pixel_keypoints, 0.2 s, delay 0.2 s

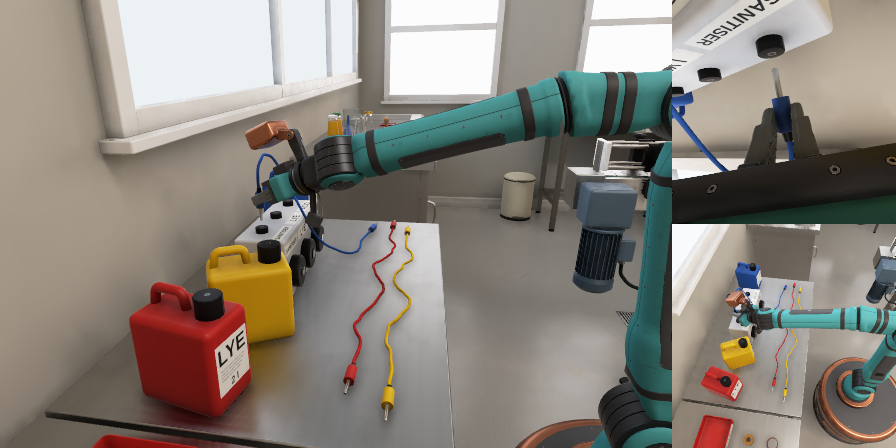R -158 -55 961, -73 25 64, -57 29 -77, 16. Camera 497, -2 -94 -34

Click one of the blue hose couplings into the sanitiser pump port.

R463442504429465497423468510
